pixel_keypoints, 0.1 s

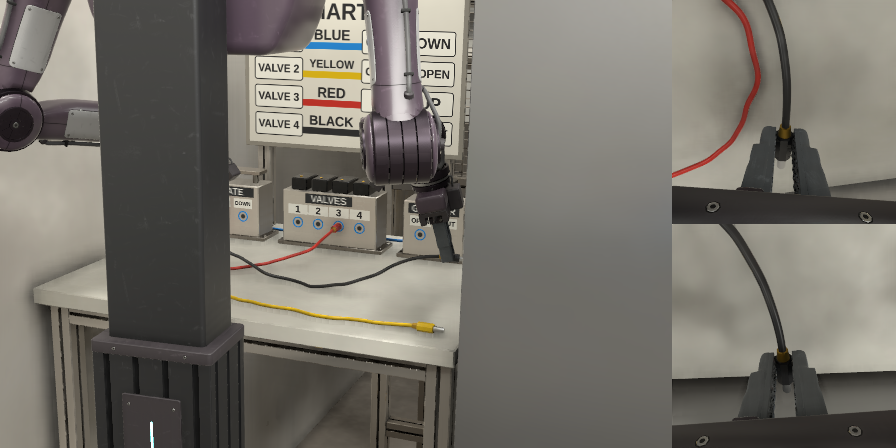R 188 48 1533, 25 92 31, 18 -36 92, 13. L -277 5 1666, -20 89 40, -67 18 -72, 13. Base. Camera 478, 1 -97 -24

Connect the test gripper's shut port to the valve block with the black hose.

R592438498608537506607530498 L372408496362498501371496494 B500500500
